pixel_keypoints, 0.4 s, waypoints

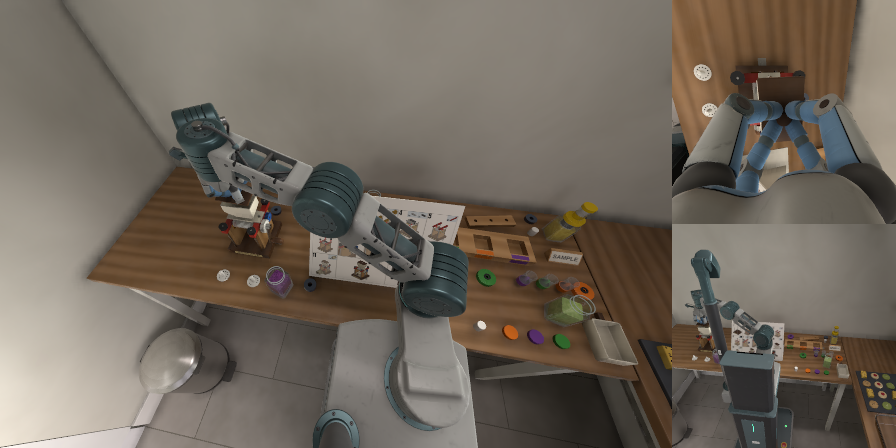R -293 -97 682, -18 30 94, 81 -49 32, 13, tips 0 -16 156, 16 0 157, 0 16 157, -17 0 157. Base. Head 10 55. Camera 768, 0 -57 -82

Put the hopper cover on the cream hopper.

R386417504394452506400447500t500510495i481499490m500482490r518499490 B500500500
